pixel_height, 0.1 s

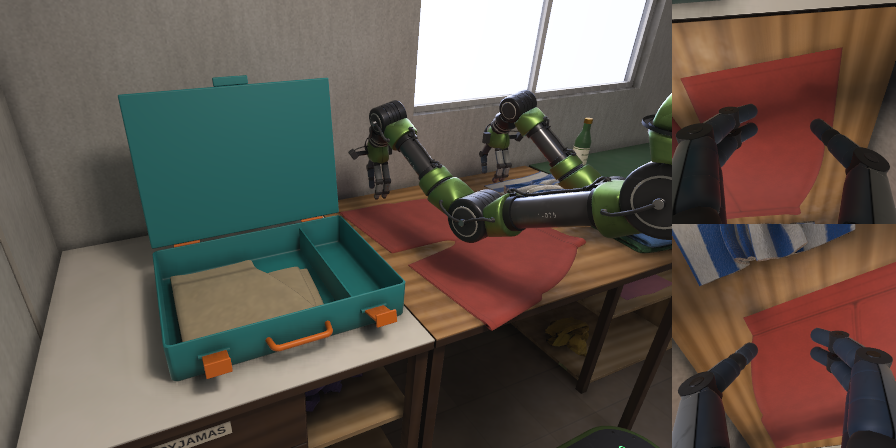R 484 511 1319, 0 100 -1, 27 -1 -96, 58, tips 0 -38 145, 12 37 146, -12 37 146. L 112 510 1202, 0 100 0, -25 0 97, 58, tips 0 38 146, 12 -37 147, -12 -37 147. Base. Camera 620, 0 46 89, 100 1 0

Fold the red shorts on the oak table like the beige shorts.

R485178083500495500495t500505500i500497500m500497500 L369192084500497500493t500495500i500504500m500504500
